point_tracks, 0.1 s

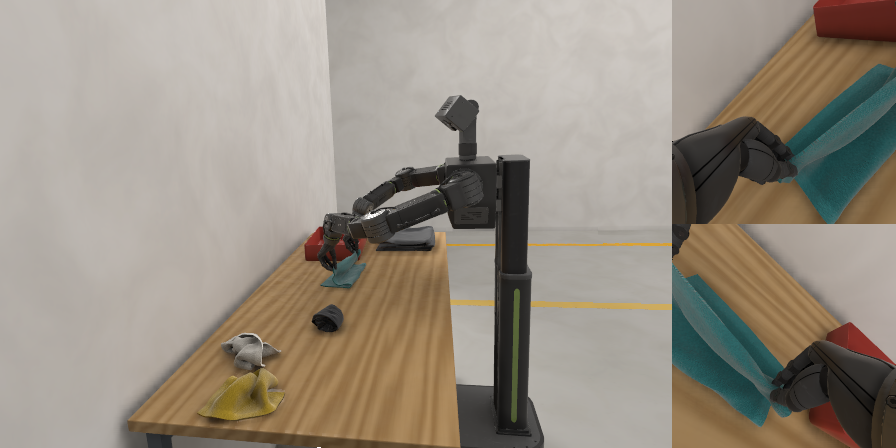R 81 120 2140, 32 94 14, -91 26 33, 0, tips 13 31 105, 19 43 106, 3 42 105, -11 39 102, -24 40 92. L -11 171 1941, 38 90 19, 82 -24 -51, 0, tips 13 -33 106, 19 -45 106, 4 -43 107, -10 -39 102, -23 -40 92. Base. Camera 676, -6 -97 -22
0: (344.9, 224.7, 2.124)
1: (355.7, 249.8, 2.137)
2: (351.5, 250.9, 2.143)
3: (0.013, 0.031, 0.105)
4: (0.019, 0.043, 0.106)
5: (0.003, 0.042, 0.105)
6: (-0.011, 0.039, 0.102)
7: (-0.024, 0.040, 0.092)
10: (320.5, 238.8, 1.918)
11: (334.4, 265.5, 1.936)
12: (330.3, 266.5, 1.946)
13: (0.013, -0.033, 0.106)
14: (0.019, -0.045, 0.106)
15: (0.004, -0.043, 0.107)
16: (-0.010, -0.039, 0.102)
17: (-0.023, -0.040, 0.092)
base: (0.000, 0.000, 0.000)

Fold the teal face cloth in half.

0: (349.5, 221.5, 2.114)
1: (358.4, 247.4, 2.131)
2: (354.1, 248.2, 2.137)
3: (0.015, 0.048, 0.098)
4: (0.017, 0.034, 0.102)
5: (0.003, 0.038, 0.103)
10: (326.2, 235.3, 1.905)
11: (338.4, 262.7, 1.927)
12: (334.1, 263.4, 1.937)
13: (0.015, -0.053, 0.098)
14: (0.017, -0.034, 0.102)
15: (0.004, -0.036, 0.104)
